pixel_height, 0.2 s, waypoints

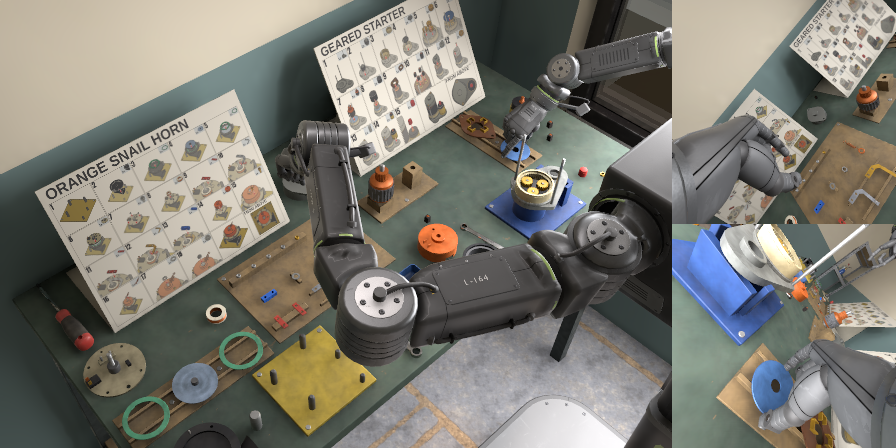R 396 1141 1261, -14 98 15, -75 0 -66, 41, tips 12 2 105, 13 75 106, 5 37 54, -8 33 49, -18 33 44. L -57 892 891, 0 100 0, 44 0 -90, 14, tips 13 -21 104, 13 -58 106, 5 -37 62, -8 -34 55, -18 -33 49. Base. Camera 1164, -1 74 67, 100 1 0

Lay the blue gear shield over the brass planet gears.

R517131067500500500485t500511500i501490500m500501499r499501499l500501499 L306186271500500500501t500500500i500500500m500500500r500500500l500500499 B500500500
